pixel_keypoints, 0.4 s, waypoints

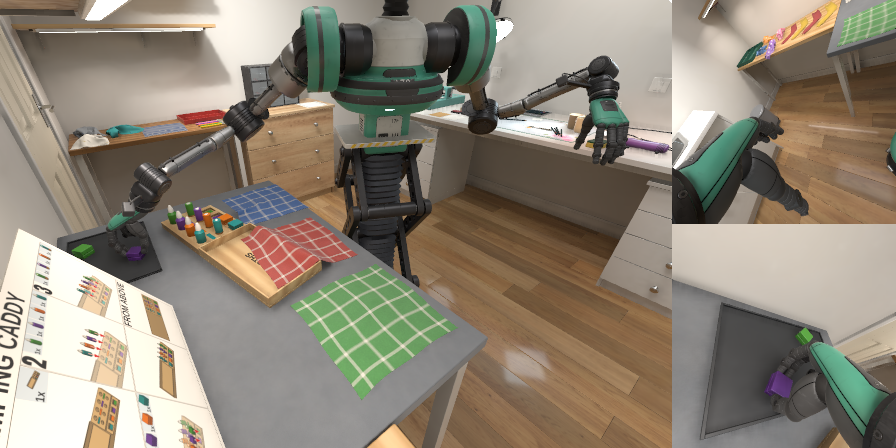R -537 70 831, 2 85 53, -100 5 -4, 30, tips 15 25 124, 24 70 125, 7 70 125, -10 40 65, -21 39 59. L 692 -197 856, 2 85 52, 17 -52 84, 96, tips 15 12 123, 21 -106 124, 4 -106 125, -13 -107 122, -28 -104 102. Base. Camera 512, -2 -85 -52

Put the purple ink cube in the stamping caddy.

R282478498306536498293537499t502518495i499491498m499491497r500500496l501500496 L768324500 B500500500
